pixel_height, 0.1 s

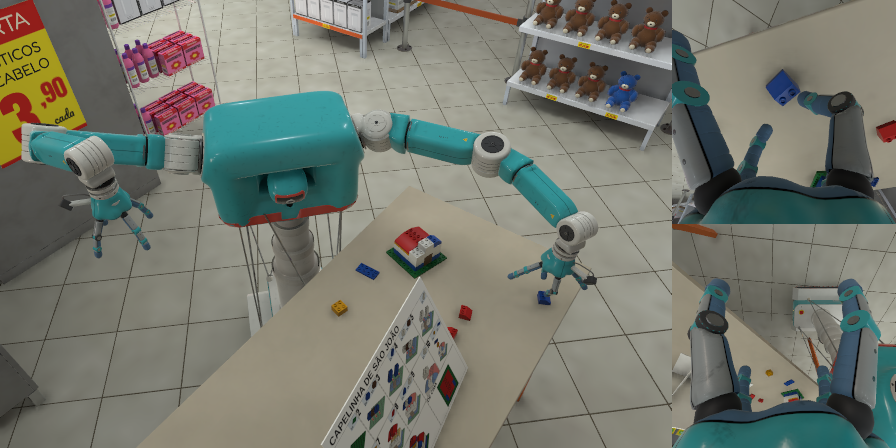R -507 811 814, 0 100 0, 56 0 83, 126, tips 0 -73 123, 72 0 123, 0 72 123, -72 0 123. L 526 1080 856, -8 100 1, -14 0 -99, 43, tips 0 28 123, 96 0 108, 0 -28 123, -96 0 109. Base. Camera 1137, -2 70 71, 100 3 0

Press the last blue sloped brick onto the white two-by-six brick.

R124232326i500500500m500500500 L546283056500500500501t500500500i499500501m500500500r500500500 B500500500
